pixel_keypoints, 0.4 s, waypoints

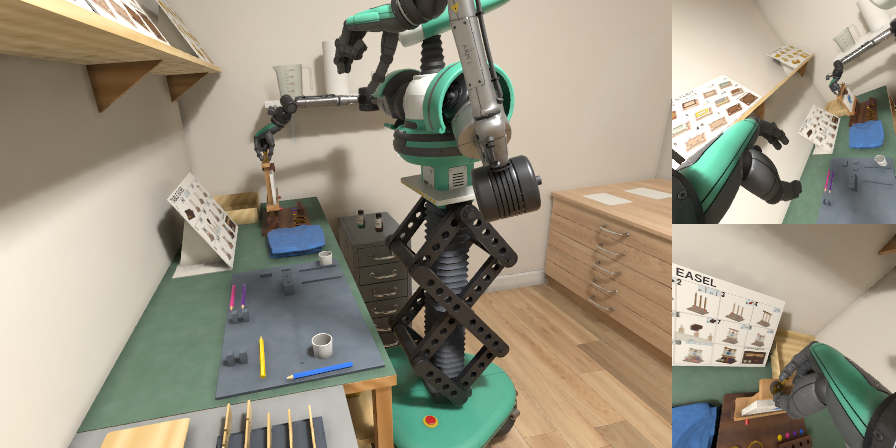R -276 -259 1505, 2 97 24, -94 -7 33, 7, tips 13 31 124, 15 62 125, 7 44 74, -10 40 66, -21 39 60. L 42 -273 707, -30 73 62, 67 62 -41, 57, tips 15 -11 124, 23 -83 126, 6 -82 126, -10 -40 66, -21 -39 59. Base. Camera 1315, -8 -94 -34

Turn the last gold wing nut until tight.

R426353498431399503426400499t512504499i498501499m500500500r500500500l500500500 L546171500t500499500r500500500l500500500 B500500500
